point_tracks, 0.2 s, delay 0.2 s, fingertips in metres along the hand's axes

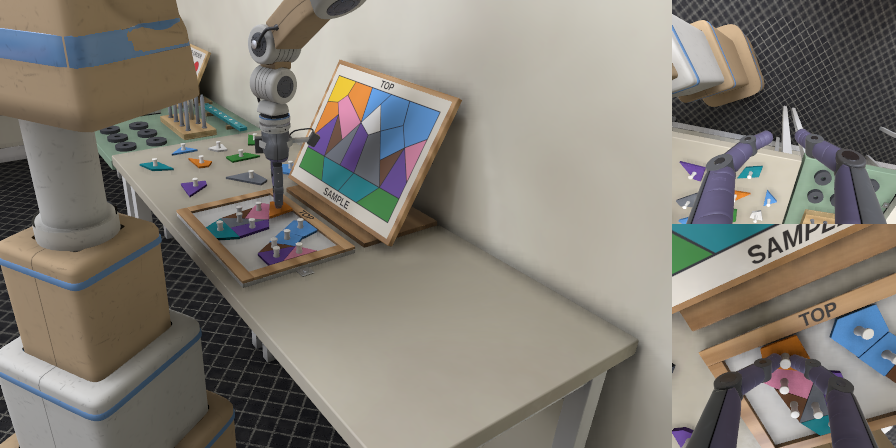R -119 -51 1184, -1 89 45, 16 45 -88, 6, tips 0 -10 146, 0 13 146. L -657 -258 1269, -2 89 45, -74 -32 59, 25, tips 0 21 146, 0 -21 146. Base. Camera 528, 2 -89 -45
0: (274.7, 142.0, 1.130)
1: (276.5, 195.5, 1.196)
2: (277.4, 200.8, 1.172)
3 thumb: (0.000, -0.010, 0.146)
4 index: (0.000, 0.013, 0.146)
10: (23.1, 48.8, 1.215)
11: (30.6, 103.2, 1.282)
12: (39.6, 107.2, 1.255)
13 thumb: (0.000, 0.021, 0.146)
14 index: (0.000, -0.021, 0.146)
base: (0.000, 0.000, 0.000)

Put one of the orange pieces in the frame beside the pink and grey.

0: (274.3, 144.4, 1.134)
1: (276.2, 198.2, 1.196)
2: (276.9, 202.2, 1.179)
3 thumb: (0.000, -0.007, 0.145)
4 index: (0.000, 0.009, 0.145)
10: (23.2, 48.8, 1.215)
11: (30.6, 103.2, 1.282)
12: (39.6, 107.2, 1.255)
14 index: (0.000, -0.021, 0.147)
